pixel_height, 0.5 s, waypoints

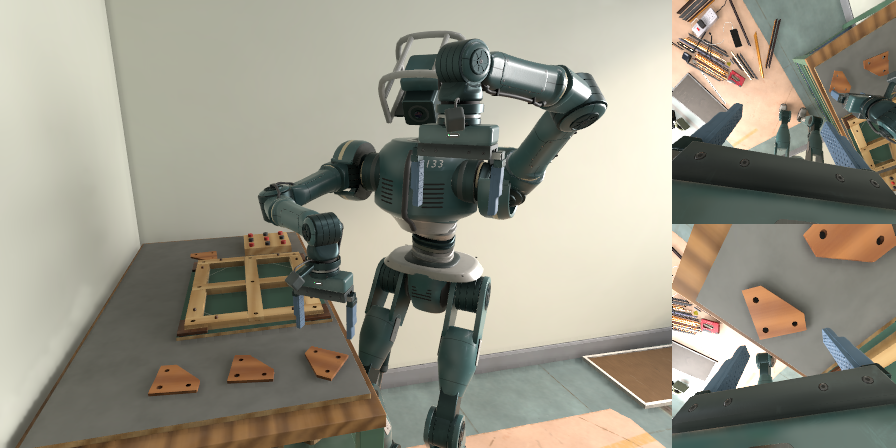R -28 451 798, 1 100 1, -91 0 41, 102. L 185 163 675, 0 100 0, -85 0 53, 110. Base. Camera 529, 0 28 96, 100 1 0

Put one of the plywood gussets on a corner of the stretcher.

R325328077499501500500 L452201366 B500500500
